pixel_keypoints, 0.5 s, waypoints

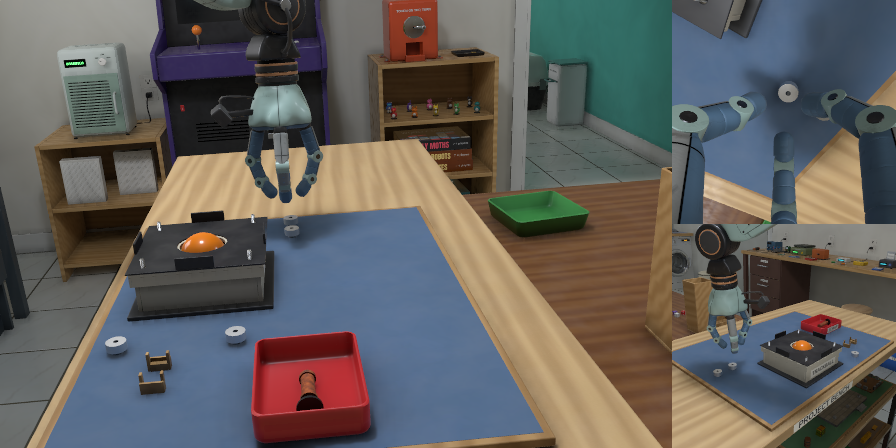R -72 -50 1022, 6 97 25, -4 -25 97, 32, tips 0 -24 147, 20 12 146, -21 12 147. Base. Camera 388, -6 -94 -35

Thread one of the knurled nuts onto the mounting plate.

R448383510454511520455491521i500501501m500500500 B500500500
